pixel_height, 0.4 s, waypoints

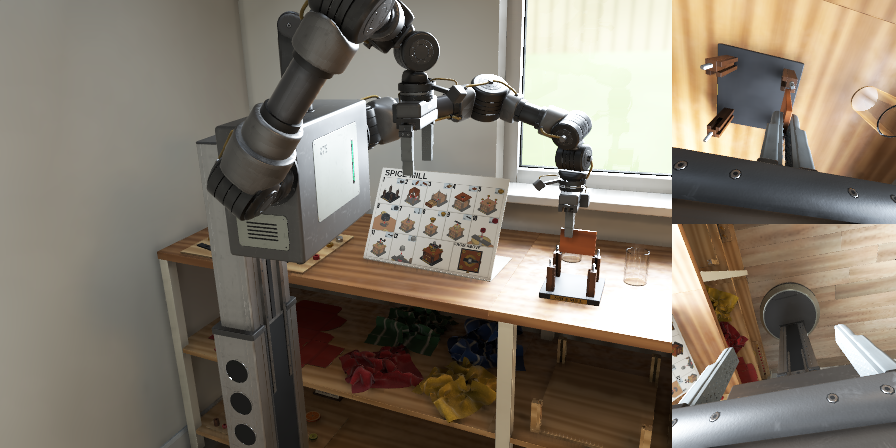R 142 287 1179, 0 100 0, -42 0 -91, 110. L 596 606 1578, 0 100 0, 47 0 88, 5. Base. Camera 755, -2 33 95, 100 6 0

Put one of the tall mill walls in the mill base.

R417160468 L568234142500500500495 B500500500
